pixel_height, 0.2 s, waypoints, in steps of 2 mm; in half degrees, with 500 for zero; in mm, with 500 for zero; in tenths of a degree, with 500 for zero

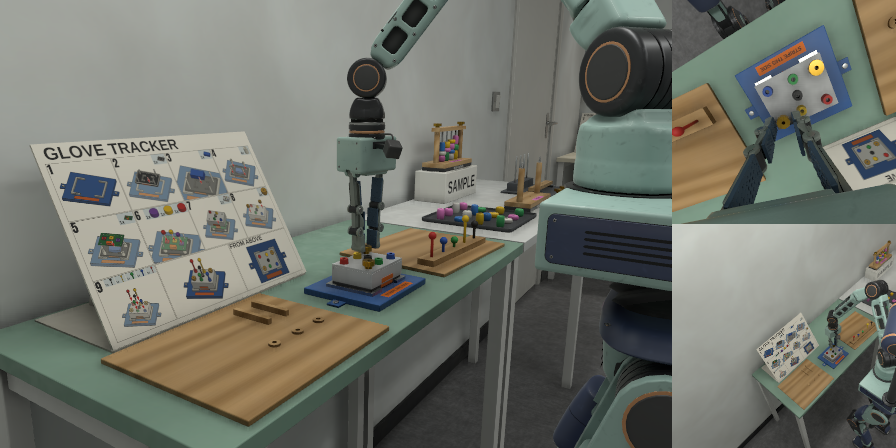R 56 245 992, 1 100 -1, -72 0 -70, 27. Base. Camera 1147, 0 22 98, 100 -1 0

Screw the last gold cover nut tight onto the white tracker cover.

R366238450500459500489 B500501500
